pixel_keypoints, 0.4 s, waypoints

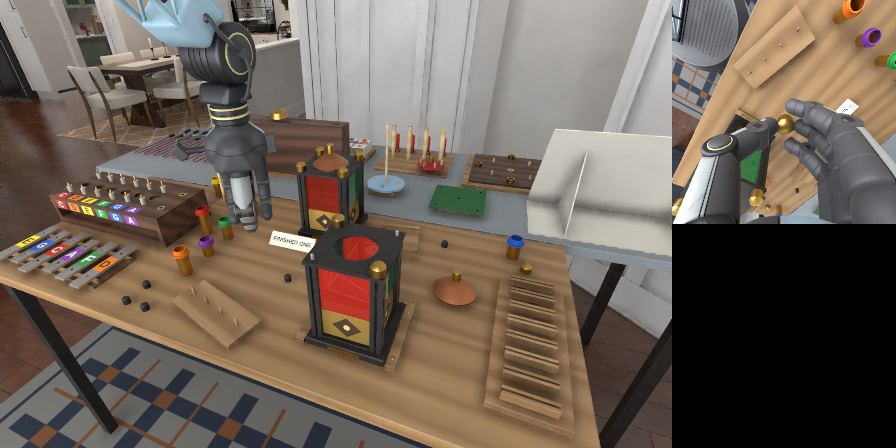R -161 -16 677, 4 84 54, -17 -53 83, 20, tips 0 -20 176, 30 10 176, 0 23 179, -30 12 176. Base. Camera 541, -4 -85 -53

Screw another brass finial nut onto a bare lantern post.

R413355404429462426419455400t500506498i500500500m500486495r500501500 B500500500
